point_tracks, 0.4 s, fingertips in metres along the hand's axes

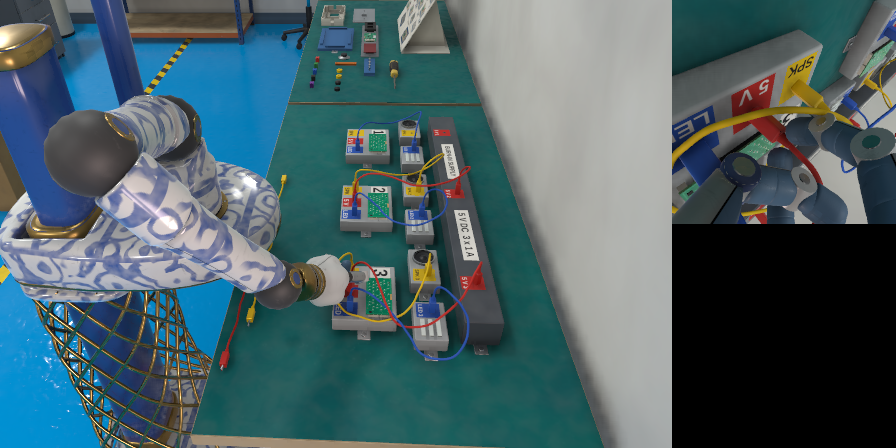R 27 104 1041, 46 5 89, 31 -94 -10, 20, tips 0 28 103, 13 3 144, -12 4 144. Base. Camera 780, -2 -80 -61
0: (318.7, 280.0, 0.935)
1: (345.9, 287.4, 1.043)
2: (352.6, 267.6, 1.039)
3 thumb: (0.000, 0.028, 0.103)
4 index: (0.013, 0.003, 0.144)
5 middle: (-0.012, 0.004, 0.144)
base: (0.000, 0.000, 0.000)

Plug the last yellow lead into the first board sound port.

0: (318.7, 280.1, 0.935)
1: (344.9, 290.8, 1.044)
2: (353.8, 264.2, 1.038)
3 thumb: (0.000, 0.028, 0.102)
4 index: (0.020, 0.011, 0.146)
5 middle: (-0.021, 0.011, 0.146)
